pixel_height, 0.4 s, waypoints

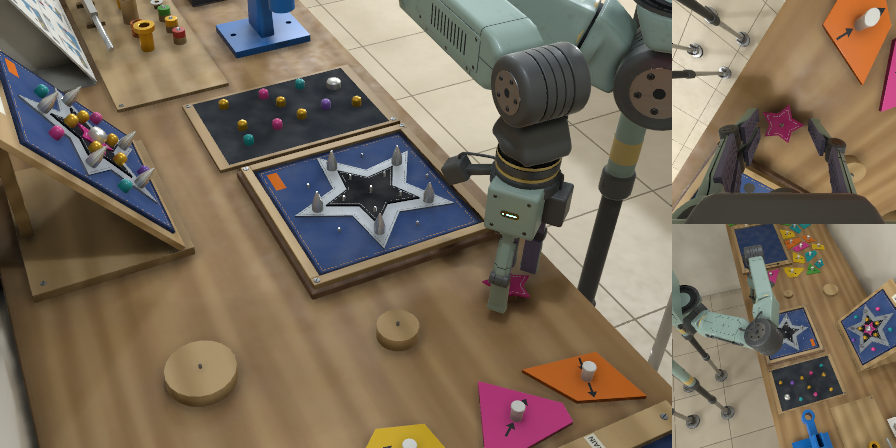R 182 655 671, 0 100 0, -45 0 -89, 63. Base. Camera 681, -1 65 76, 100 2 0

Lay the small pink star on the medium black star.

R508275026500500500482 B500500500
